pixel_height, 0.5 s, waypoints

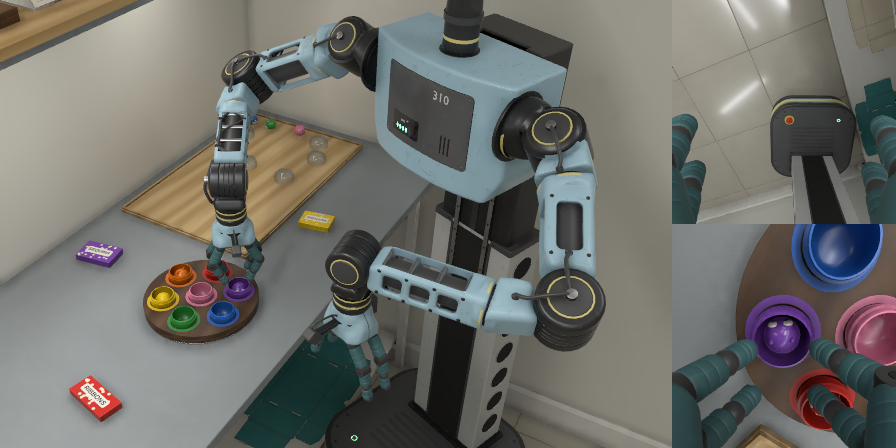R -185 990 1176, 1 100 0, -98 1 -21, 34, tips 18 -25 131, 19 25 131, -19 25 131, -19 -25 131. L 39 916 857, 0 100 0, -64 0 77, 112, tips 19 66 131, 19 -66 131, -19 -66 131, -19 66 131. Base. Camera 1051, 1 59 80, 100 -2 0

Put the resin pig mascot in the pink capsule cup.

R253213061500466500501t500499500i500500500m500501500r500499500 L349362135500500500500
